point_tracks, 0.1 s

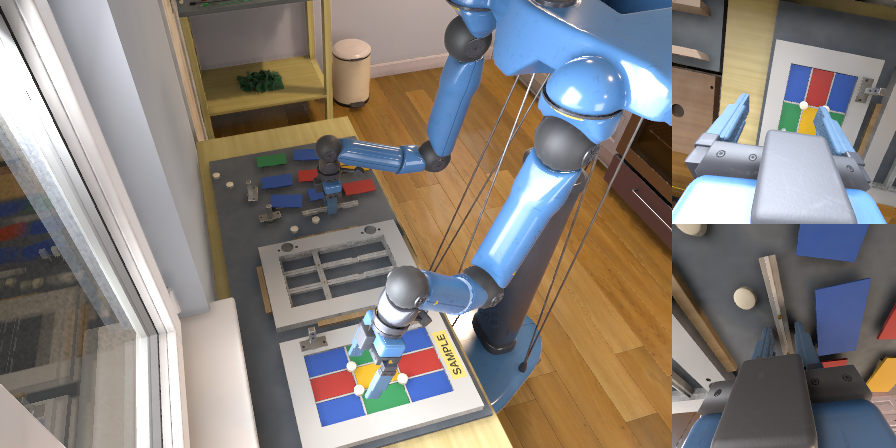R -17 -55 1612, 1 69 72, -27 -69 67, 31. L 58 291 1028, -31 81 50, -28 -58 76, 94. Base. Camera 1152, -1 -69 -72
0: (328.8, 176.0, 1.526)
1: (331.9, 210.9, 1.595)
2: (327.5, 199.9, 1.629)
10: (385.9, 327.2, 0.968)
11: (355.2, 348.0, 1.072)
12: (374.1, 394.1, 0.985)
base: (0.000, 0.000, 0.000)

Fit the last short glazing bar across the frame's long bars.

0: (328.7, 176.0, 1.526)
1: (330.5, 207.5, 1.605)
2: (328.7, 203.2, 1.619)
10: (385.8, 327.3, 0.968)
11: (355.1, 348.0, 1.072)
12: (373.9, 394.2, 0.985)
